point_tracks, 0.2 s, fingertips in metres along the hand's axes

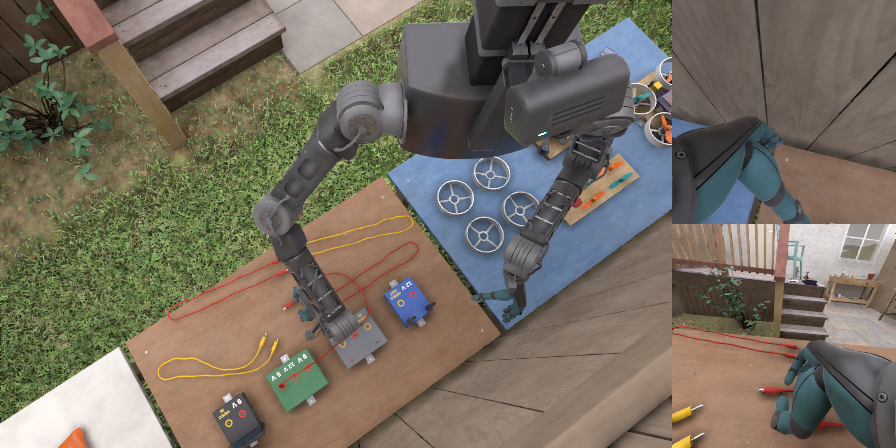R -114 250 1479, -42 39 82, -33 -91 26, 10, tips 17 29 106, 18 65 108, 6 44 74, -10 40 66. L 421 229 1339, -56 47 68, -80 -52 -29, 96, tips 15 12 123, 21 -106 124, 4 -106 125, -13 -107 122. Base. Camera 1530, -2 -28 -96
0: (312.1, 295.7, 1.381)
1: (298.5, 311.1, 1.475)
2: (295.4, 301.6, 1.483)
3 thumb: (0.017, 0.029, 0.106)
4 index: (0.018, 0.065, 0.108)
5 middle: (0.006, 0.044, 0.074)
6 ring: (-0.010, 0.040, 0.066)
10: (526.5, 290.7, 1.257)
11: (474.8, 297.1, 1.322)
12: (505.2, 317.4, 1.356)
13 thumb: (0.015, 0.012, 0.123)
14 index: (0.021, -0.106, 0.124)
15 middle: (0.004, -0.106, 0.125)
16 ring: (-0.013, -0.107, 0.122)
base: (0.000, 0.000, 0.000)

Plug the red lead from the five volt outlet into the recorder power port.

0: (312.0, 296.3, 1.391)
1: (298.5, 311.6, 1.486)
2: (295.4, 302.0, 1.494)
4 index: (0.017, 0.065, 0.107)
6 ring: (-0.010, 0.040, 0.065)
10: (526.6, 290.7, 1.257)
11: (474.8, 297.1, 1.322)
12: (505.2, 317.4, 1.356)
